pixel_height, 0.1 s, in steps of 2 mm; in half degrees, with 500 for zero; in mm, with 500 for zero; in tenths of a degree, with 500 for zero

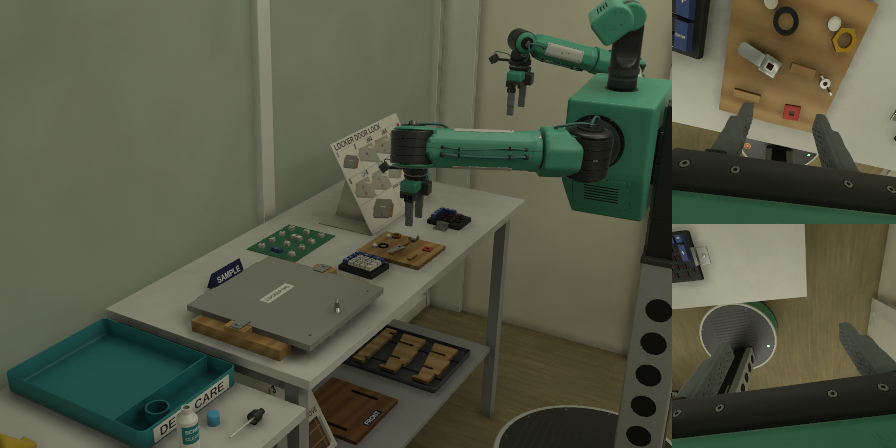R 571 701 2652, -1 100 0, 46 1 89, 110. L 221 914 2247, 0 100 0, 45 0 89, 62. Base. Camera 1887, 0 38 92, 100 0 0

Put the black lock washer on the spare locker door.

R515106593 L398222476500478501482 B500500500
